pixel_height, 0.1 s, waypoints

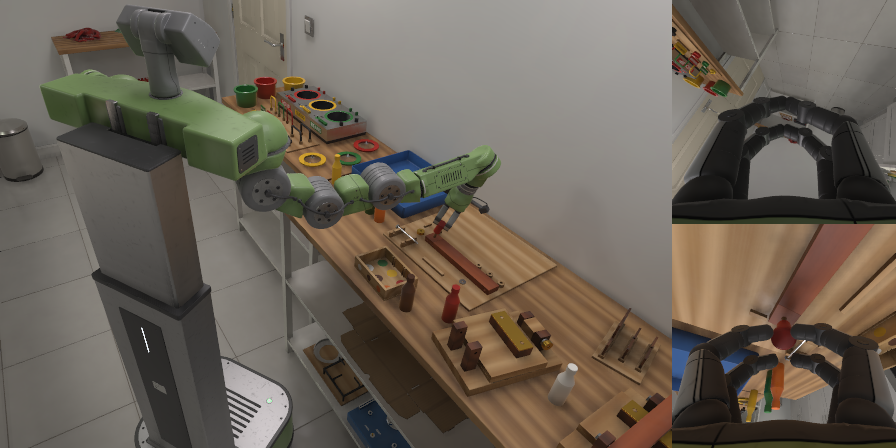R 369 863 1200, -24 95 18, -50 4 -87, 17, tips 18 -18 131, 18 15 131, -18 14 131, -18 -15 131. L -682 698 1518, -3 71 71, -85 35 -39, 0, tips 18 6 141, 18 -3 142, -18 -4 141, -18 5 141. Base. Camera 961, 2 59 80, 100 -4 0

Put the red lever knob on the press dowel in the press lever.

R442221098500500500489t500505500i500494500m500494500r500506500 L127117262498501500500t501477484i500533472m500533472r500467472 B500500500
